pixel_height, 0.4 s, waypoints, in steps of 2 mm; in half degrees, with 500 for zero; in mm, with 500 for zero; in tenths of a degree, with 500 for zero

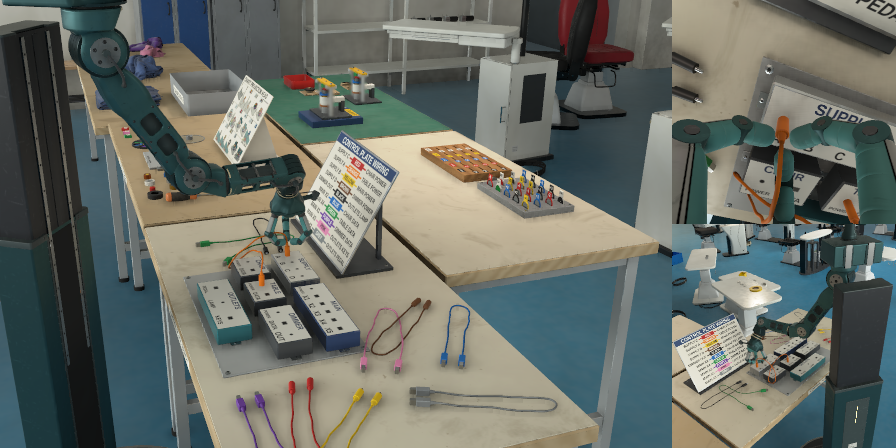R -127 847 1953, -1 100 0, 15 0 -99, 17, tips 0 -18 136, 13 8 135, -14 8 135. Base. Camera 1744, 0 37 93, 100 0 0

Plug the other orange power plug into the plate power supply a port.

R286230467500500500511t500496501i506503502m494503501 B500500500
